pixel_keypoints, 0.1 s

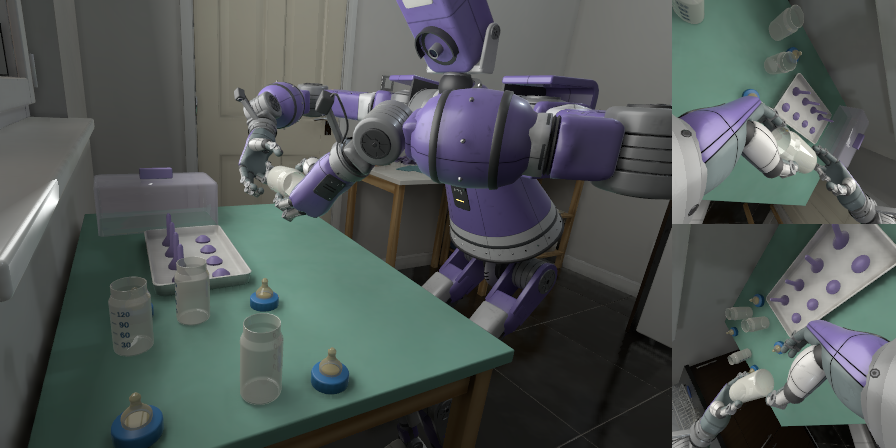R -140 -110 806, 52 41 -75, -53 84 9, 70, tips 15 6 125, 23 91 126, 6 91 125, -10 40 65. L -75 -69 687, -41 -18 89, 46 -89 3, 44, tips 15 -17 124, 23 -77 125, 6 -76 125, -10 -43 56. Base. Camera 1142, 7 -95 -30

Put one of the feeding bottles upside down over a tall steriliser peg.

R415398499444382491423446489t500498500i500499500m500499500r500500501 L484453528461413513449451519t501483497i499508499m500509498r500500500
